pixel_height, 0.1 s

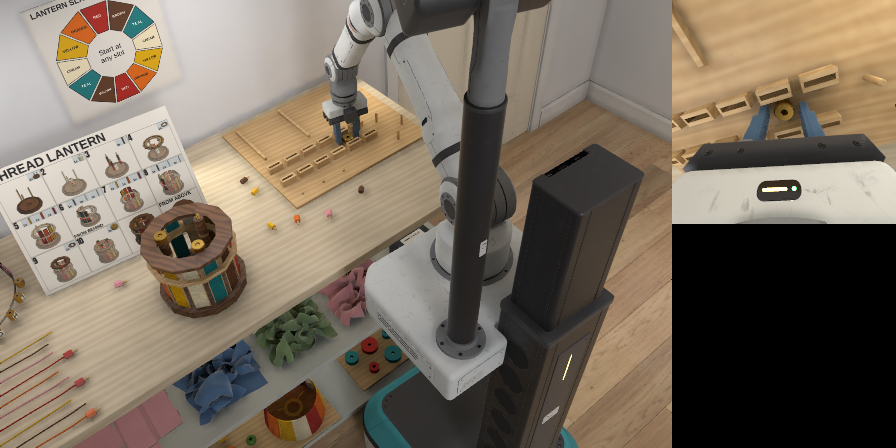R -61 1068 1350, -1 100 0, 91 0 40, 42. Base. Camera 1092, -6 72 69, 100 9 0

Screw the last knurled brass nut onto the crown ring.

R346136024500500500461 B500500500
